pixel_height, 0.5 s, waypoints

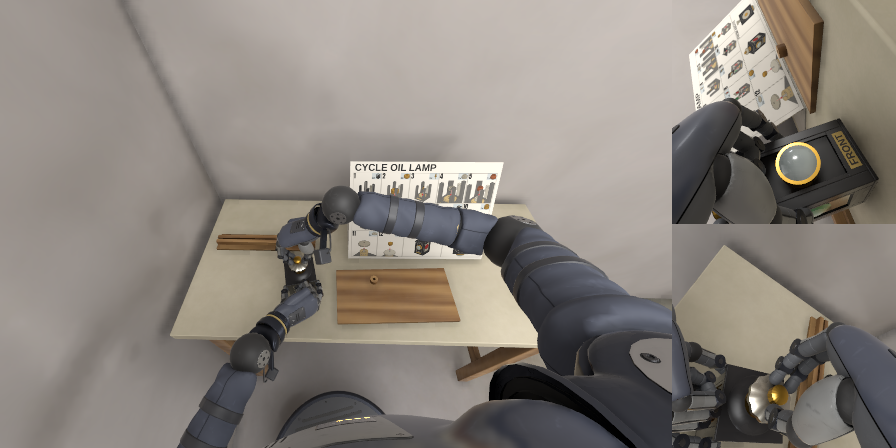R -95 550 335, 1 100 1, -99 1 14, 17, tips 14 31 124, 24 63 125, 6 63 125, -10 42 58, -22 41 53. L -90 635 301, -17 45 88, -98 0 -19, 44, tips 14 -7 124, 14 -88 126, 6 -45 63, -10 -43 56, -22 -41 51. Camera 708, 0 78 63, 100 0 0

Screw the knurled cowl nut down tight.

R297257159499435501503t501498501i500501501m501501501r499500506l501498506 L301286072500500500485t503479498i503522499m500500500r500500500l500500500
